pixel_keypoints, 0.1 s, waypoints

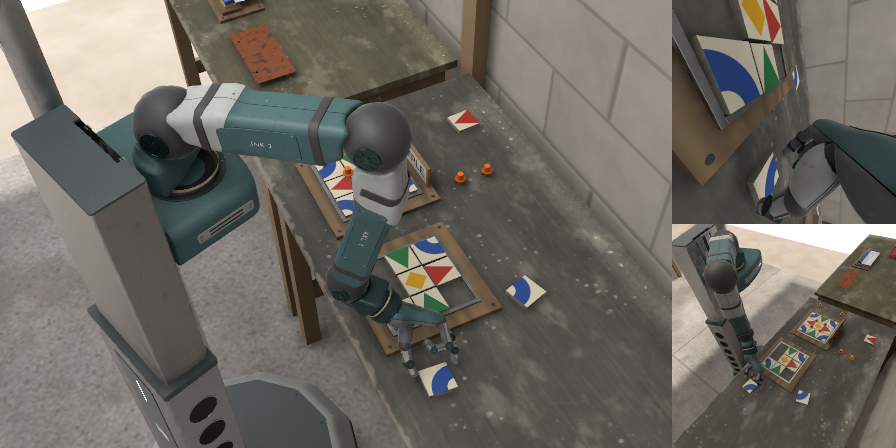R 179 254 1502, 28 94 19, 93 -31 18, 44, tips 15 6 124, 15 87 125, 6 44 74. Base. Camera 1340, -7 -66 -75

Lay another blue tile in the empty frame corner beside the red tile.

R583633502585730502614715501t500505500i500495500m500500499
